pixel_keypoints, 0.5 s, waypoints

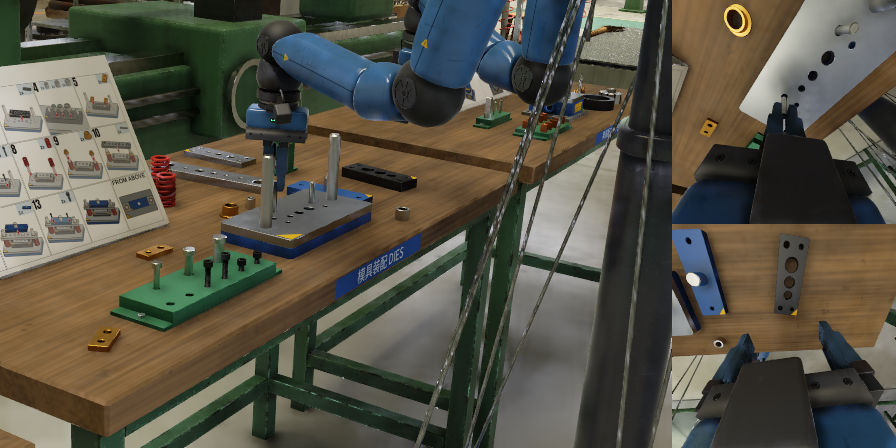R 143 -220 1936, -12 92 36, 36 -30 88, 94. L -100 -68 1625, -6 95 30, 100 8 -4, 9. Base. Camera 529, 7 -95 -30

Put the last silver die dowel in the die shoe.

R581239500 L442332501444441501433439501 B500500500
